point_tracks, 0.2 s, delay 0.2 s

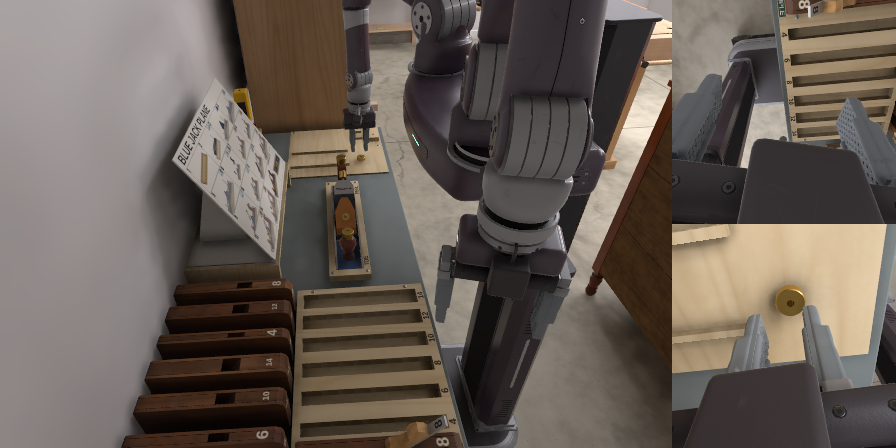R 74 -247 1380, 4 78 62, 100 -8 5, 30. L 174 103 491, 4 78 63, -97 -12 22, 94. Base. Camera 716, -5 -78 -62
0: (358.1, 110.0, 1.305)
1: (350.4, 146.1, 1.379)
2: (366.0, 144.9, 1.381)
10: (510.3, 233.0, 0.416)
11: (436.8, 305.3, 0.504)
12: (541.8, 322.4, 0.479)
base: (0.000, 0.000, 0.000)

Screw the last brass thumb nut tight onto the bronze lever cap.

0: (359.4, 111.5, 1.325)
1: (352.1, 147.0, 1.399)
2: (367.6, 146.1, 1.399)
10: (510.1, 233.2, 0.416)
11: (436.7, 305.6, 0.504)
12: (541.8, 322.6, 0.478)
